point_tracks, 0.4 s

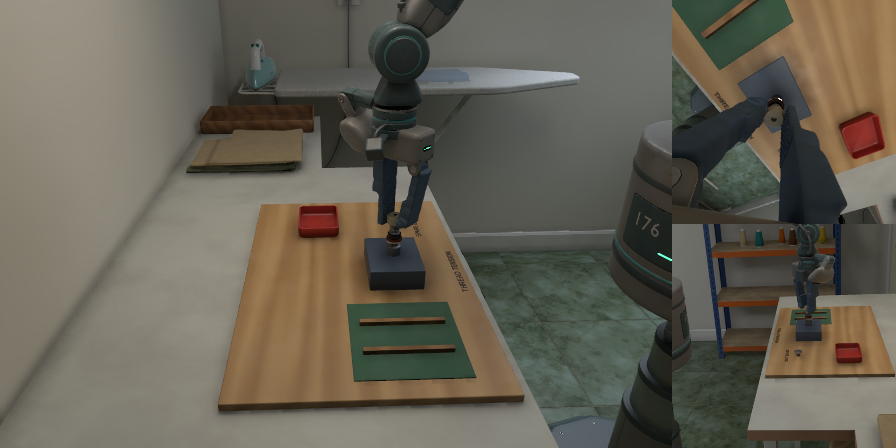R 83 -13 834, 0 89 45, -73 -31 61, 23. Camera 472, -1 -89 -45
0: (392.0, 141.0, 0.780)
1: (399.2, 218.8, 0.820)
2: (377.2, 210.5, 0.847)

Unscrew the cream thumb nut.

0: (391.6, 141.6, 0.778)
1: (393.4, 216.9, 0.827)
2: (382.0, 213.8, 0.837)
